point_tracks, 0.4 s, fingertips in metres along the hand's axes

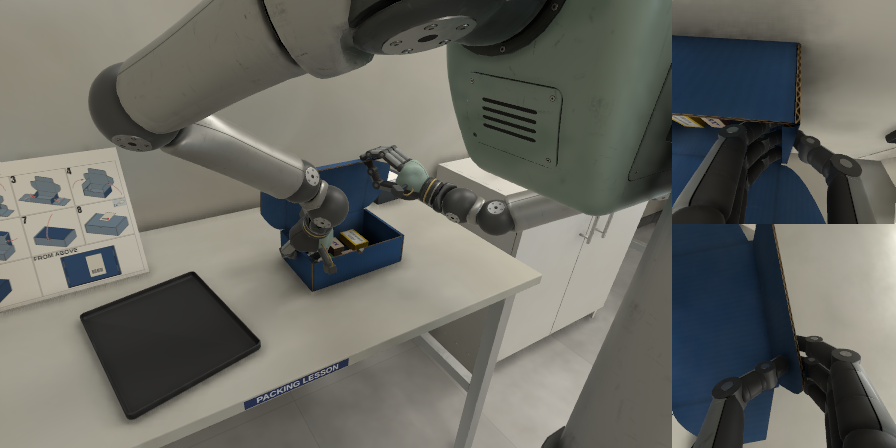R 79 -147 964, -81 -46 37, 21 -81 -55, 0, tips 0 -4 139, 23 13 145, 0 11 145, -23 9 144. L -81 65 942, -28 41 86, -88 24 -40, 4, tips 0 15 144, 23 -6 147, 0 -7 146, -23 -6 146. Base. Camera 577, 2 -88 -48
0: (413.2, 182.3, 0.920)
1: (367.3, 164.6, 0.970)
2: (369.5, 157.0, 0.959)
3 thumb: (0.000, -0.004, 0.139)
4 index: (0.023, 0.013, 0.145)
5 middle: (0.000, 0.011, 0.145)
6 ring: (-0.023, 0.009, 0.144)
10: (311.9, 230.5, 0.838)
11: (294.9, 252.7, 0.937)
12: (304.4, 250.0, 0.947)
13 thumb: (0.000, 0.015, 0.144)
14 index: (0.023, -0.006, 0.147)
15 middle: (0.000, -0.007, 0.146)
16 ring: (-0.023, -0.006, 0.146)
base: (0.000, 0.000, 0.000)

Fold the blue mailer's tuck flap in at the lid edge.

0: (411.2, 193.2, 0.928)
1: (366.3, 176.0, 0.982)
2: (366.9, 169.5, 0.967)
3 thumb: (0.000, 0.004, 0.136)
4 index: (0.023, 0.000, 0.141)
5 middle: (0.000, 0.002, 0.142)
6 ring: (-0.023, 0.004, 0.142)
10: (312.7, 230.4, 0.838)
11: (296.5, 252.3, 0.938)
12: (304.5, 250.0, 0.946)
13 thumb: (0.000, -0.007, 0.133)
14 index: (0.023, 0.007, 0.141)
15 middle: (0.000, 0.004, 0.141)
16 ring: (-0.023, 0.004, 0.141)
